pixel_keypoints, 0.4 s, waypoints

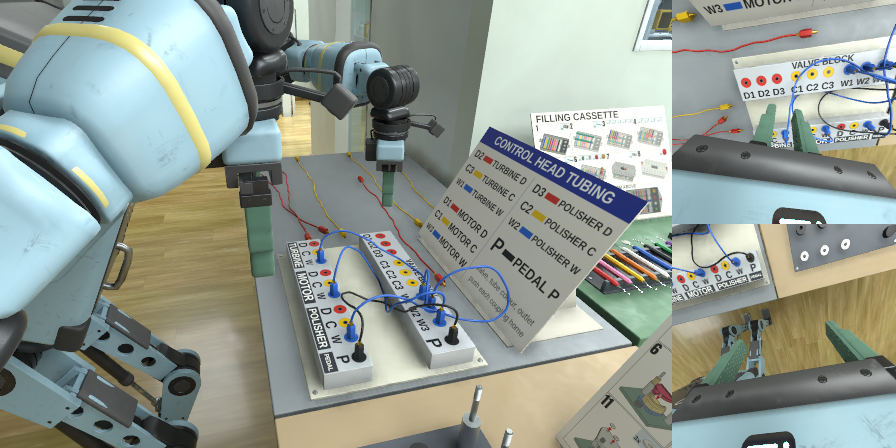R -80 8 441, -1 88 47, 23 46 -86, 110. L 101 -54 844, 1 89 46, -11 46 -88, 23. Base. Camera 525, 1 -88 -47

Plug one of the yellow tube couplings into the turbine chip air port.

R411336501 L551366582540456568531443562 B500500500
